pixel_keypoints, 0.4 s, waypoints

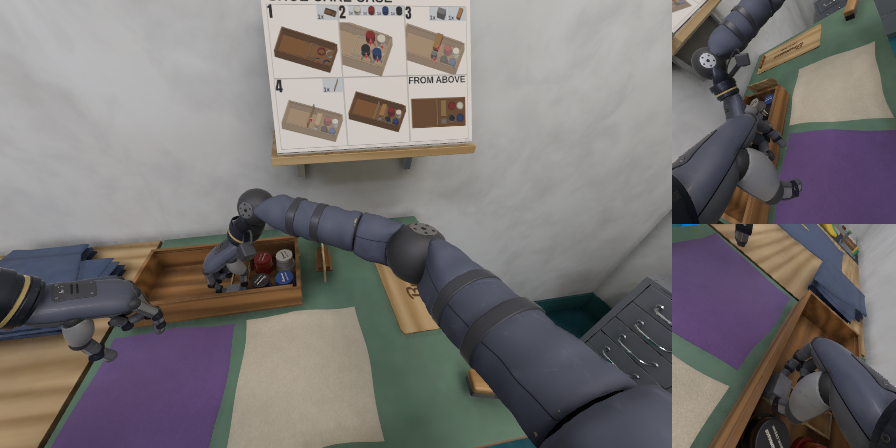R -240 150 591, 8 81 58, -98 18 -11, 15, tips 15 26 124, 15 66 125, 6 45 62, -10 43 56, -22 42 51. L -311 179 392, 0 80 60, -75 40 -53, 31, tips 15 -15 124, 15 -78 125, 6 -44 74, -9 -41 66, -21 -39 59. Base. Head -11 37. Camera 1322, 0 -80 -60

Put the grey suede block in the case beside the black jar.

R376531488400589488391591491t502522494i503480493m500499501r500500499l501499501 L254597500277689497320655503t500500500i500501500m500500500l500500500 B500500500
